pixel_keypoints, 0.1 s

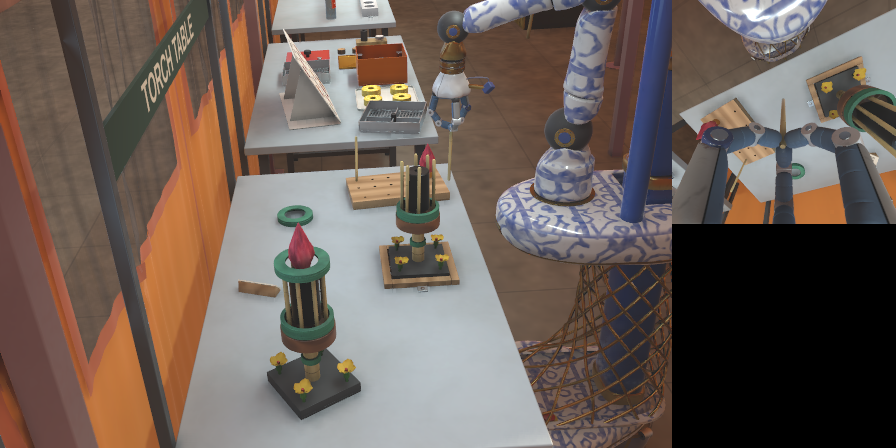R 283 -236 1800, 5 86 51, -80 34 -50, 3, tips 0 -12 132, 8 5 132, -6 3 132. Base. Camera 985, -6 -87 -49

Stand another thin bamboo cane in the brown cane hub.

R623289470624359469619361472t500505498i494496496m506496496 B500500500
